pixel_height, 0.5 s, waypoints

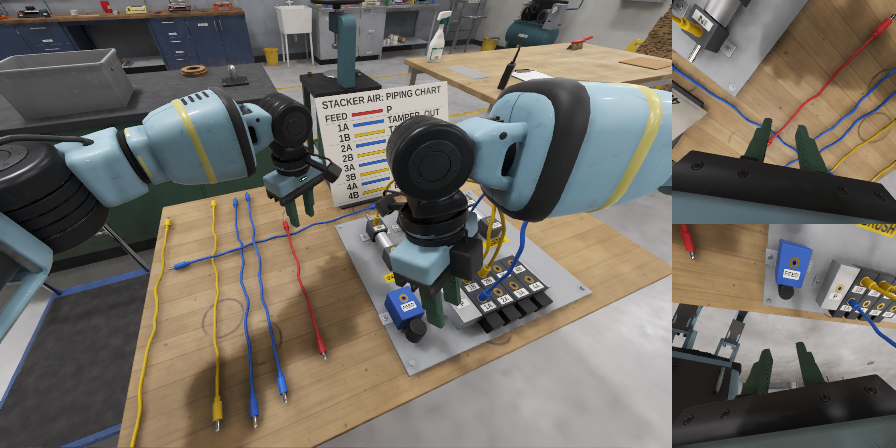R 146 313 148, 29 91 -30, 72 0 69, 34. L -75 374 386, 4 100 -3, -66 0 -75, 34. Base. Head 0 46. Camera 492, 0 72 69, 100 0 0

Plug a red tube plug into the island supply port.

R325329068460543475500 L280198104527554520500 B500500500
